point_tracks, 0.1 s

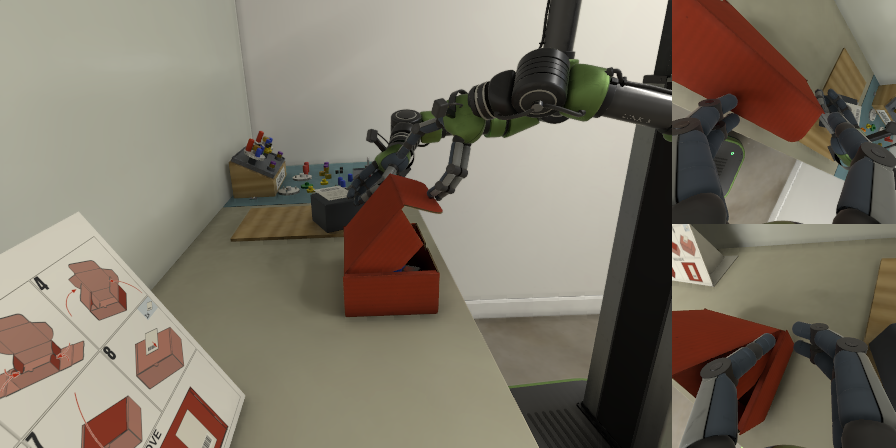R 51 -58 900, -65 73 -21, -42 -11 90, 19, tips 0 -19 145, 12 18 147, -12 18 146. L 153 -97 762, -53 71 46, -41 -69 59, 100, tips 0 59 146, 12 -58 146, -12 -58 146. Base. Camera 399, -6 -93 -35
0: (393.9, 157.1, 0.926)
1: (363.3, 196.3, 0.882)
2: (354.7, 195.3, 0.918)
3: (0.000, -0.019, 0.145)
4: (0.012, 0.018, 0.147)
5: (-0.012, 0.018, 0.146)
10: (463.6, 114.8, 0.707)
11: (402.3, 150.2, 0.797)
12: (437.5, 191.0, 0.727)
13: (0.000, 0.059, 0.146)
14: (0.012, -0.058, 0.146)
15: (-0.012, -0.058, 0.146)
base: (0.000, 0.000, 0.000)

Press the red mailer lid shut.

0: (371.4, 155.4, 0.895)
1: (346.5, 202.6, 0.858)
2: (338.7, 202.1, 0.894)
3: (0.000, -0.018, 0.145)
5: (-0.012, 0.017, 0.146)
10: (463.5, 115.3, 0.707)
11: (402.1, 150.3, 0.798)
12: (437.4, 191.5, 0.727)
14: (0.012, -0.058, 0.147)
15: (-0.012, -0.059, 0.147)
